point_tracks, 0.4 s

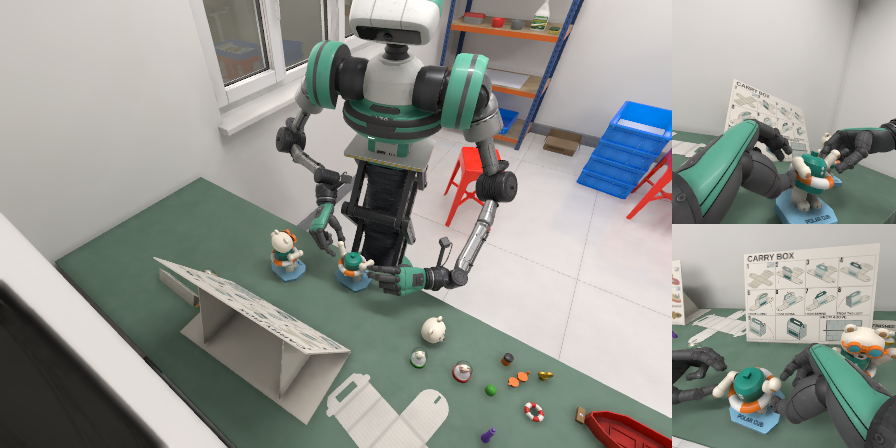R 3 73 957, 48 86 17, -67 48 -56, 14, tips 15 26 124, 15 67 126, 7 43 74, -10 40 66, -21 39 60. L 107 129 904, -87 -5 49, 49 -2 87, 22, tips 15 -28 124, 24 -66 125, 6 -65 125, -10 -40 67, -21 -39 60. Base. Camera 1619, -2 -73 -68
0: (316.4, 212.6, 0.936)
1: (340.0, 244.9, 0.967)
2: (332.2, 251.0, 0.948)
3: (0.015, 0.026, 0.124)
4: (0.015, 0.067, 0.126)
5: (0.007, 0.043, 0.074)
6: (-0.010, 0.040, 0.066)
7: (-0.021, 0.039, 0.060)
10: (416.2, 275.0, 0.845)
11: (376.2, 268.2, 0.922)
12: (370.3, 270.4, 0.885)
13: (0.015, -0.028, 0.124)
14: (0.024, -0.066, 0.125)
15: (0.006, -0.065, 0.125)
16: (-0.010, -0.040, 0.067)
17: (-0.021, -0.039, 0.060)
base: (0.000, 0.000, 0.000)

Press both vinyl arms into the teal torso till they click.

0: (319.2, 213.5, 0.937)
1: (341.8, 246.4, 0.967)
2: (333.9, 252.4, 0.947)
3: (0.015, 0.025, 0.125)
4: (0.015, 0.068, 0.126)
5: (0.006, 0.043, 0.074)
10: (415.4, 273.8, 0.854)
11: (376.1, 266.8, 0.932)
12: (370.2, 269.0, 0.895)
15: (0.006, -0.065, 0.126)
16: (-0.010, -0.040, 0.066)
17: (-0.022, -0.040, 0.060)
